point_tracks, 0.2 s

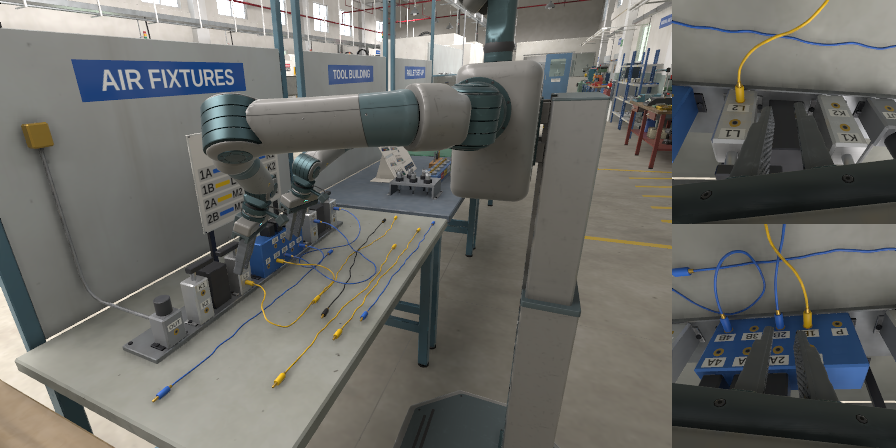R -148 35 1311, -22 80 55, -66 29 -69, 26. L -269 123 1094, -29 86 41, -23 36 -91, 26. Base. Camera 1448, -5 -94 -35
0: (297.7, 204.1, 1.244)
1: (296.6, 231.3, 1.326)
2: (286.7, 235.4, 1.295)
10: (249.0, 230.1, 1.044)
11: (236.8, 269.8, 1.073)
12: (244.0, 262.4, 1.114)
base: (0.000, 0.000, 0.000)

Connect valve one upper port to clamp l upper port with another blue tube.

0: (302.1, 199.2, 1.256)
1: (303.4, 226.0, 1.341)
2: (292.2, 229.3, 1.315)
10: (238.6, 232.3, 1.002)
11: (226.7, 275.2, 1.022)
12: (231.7, 267.3, 1.065)
